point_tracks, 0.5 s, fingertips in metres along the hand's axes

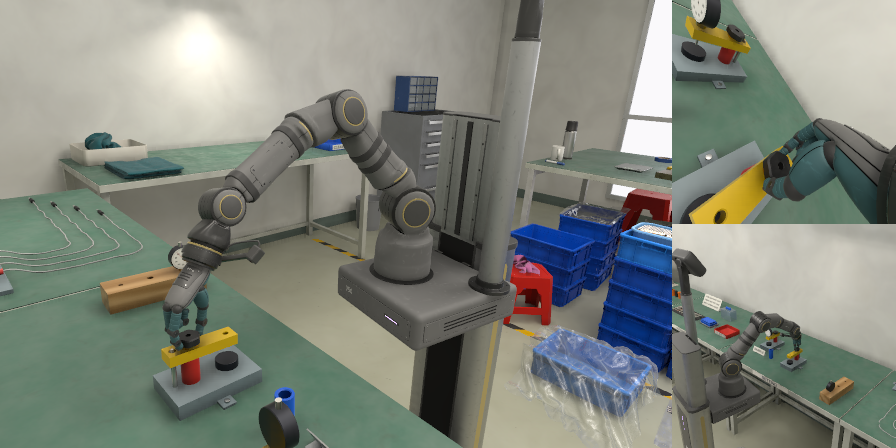R -236 181 746, -3 94 33, -50 28 -82, 19, tips 11 16 104, 13 60 105, 6 36 58. Base. Camera 1324, 3 -95 -32
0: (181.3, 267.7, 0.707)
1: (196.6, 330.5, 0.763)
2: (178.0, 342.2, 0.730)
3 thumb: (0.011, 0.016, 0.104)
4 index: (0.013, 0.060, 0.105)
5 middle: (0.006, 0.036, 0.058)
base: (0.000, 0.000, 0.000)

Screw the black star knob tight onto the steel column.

0: (181.5, 266.3, 0.710)
1: (194.9, 335.4, 0.748)
2: (179.6, 335.2, 0.747)
3 thumb: (0.014, 0.031, 0.101)
4 index: (0.015, 0.043, 0.101)
5 middle: (0.006, 0.036, 0.053)
